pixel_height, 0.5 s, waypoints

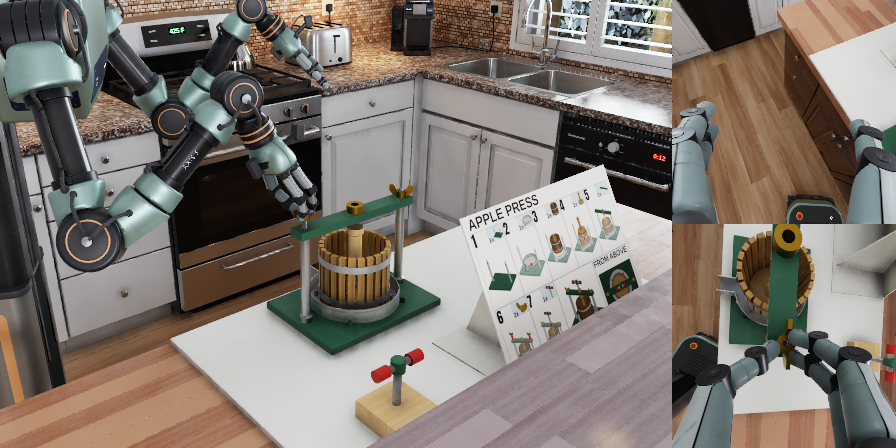R -64 487 1125, 40 91 13, 69 -21 -70, 6, tips 0 -12 145, 12 12 146, -12 9 147. L -38 380 1676, 66 74 16, 20 3 -98, 126, tips 0 75 145, 12 -74 147, -12 -74 147. Base. Camera 746, 0 42 91, 100 0 0

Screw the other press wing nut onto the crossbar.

R299215247500500500494t500505498i500493497m500496499 L319077366500500500500i500500500m500500500 B500500500
